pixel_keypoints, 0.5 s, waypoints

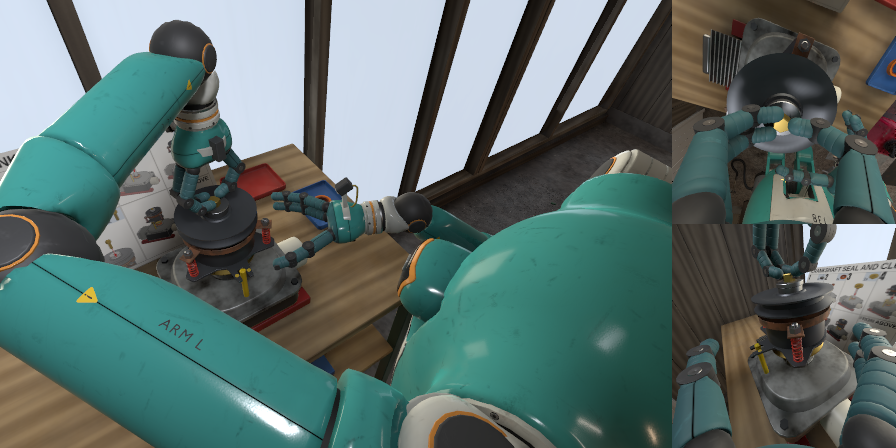R -98 9 656, -99 12 -7, -14 -64 75, 126, tips 0 -82 142, 12 80 143, -12 80 143. L -197 -37 618, -7 70 71, 62 -53 58, 7, tips 0 13 129, 12 -8 131, -12 -15 131. Base. Camera 708, 7 -70 -71

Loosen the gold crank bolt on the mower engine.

R511495499444551498442468498t500501500i500500500m500500500 L365374494377464491380475496t500490494i500506496m500507496 B500500500
